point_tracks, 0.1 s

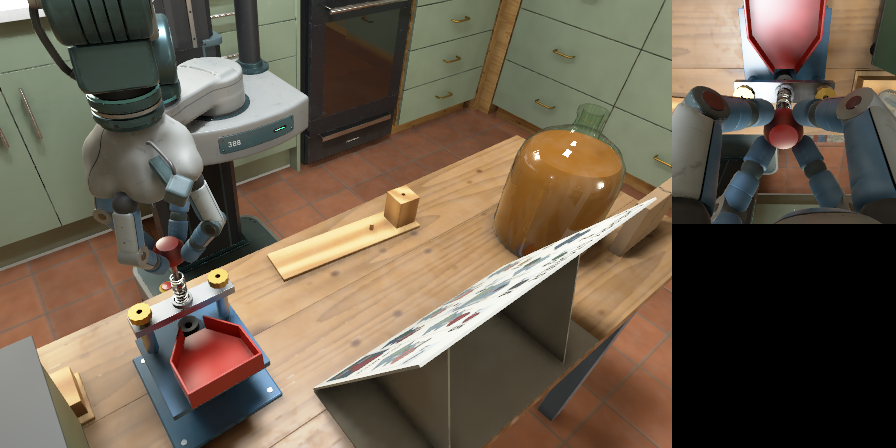R -188 25 523, -3 76 65, -99 -11 9, 29, tips 0 -24 156, 23 0 157, 0 24 157, -24 0 157. Base. Camera 1354, 5 -75 -66
0: (140.5, 152.6, 0.445)
1: (187.5, 247.6, 0.521)
2: (145.7, 242.5, 0.525)
3: (0.000, -0.024, 0.156)
4: (0.023, 0.000, 0.157)
5: (0.000, 0.024, 0.157)
6: (-0.024, 0.000, 0.157)
base: (0.000, 0.000, 0.000)

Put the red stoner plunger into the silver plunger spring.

0: (141.9, 156.8, 0.448)
1: (181.8, 250.0, 0.524)
2: (153.4, 246.5, 0.527)
3: (0.000, -0.019, 0.154)
4: (0.011, 0.000, 0.152)
5: (0.000, 0.011, 0.152)
6: (-0.011, 0.000, 0.151)
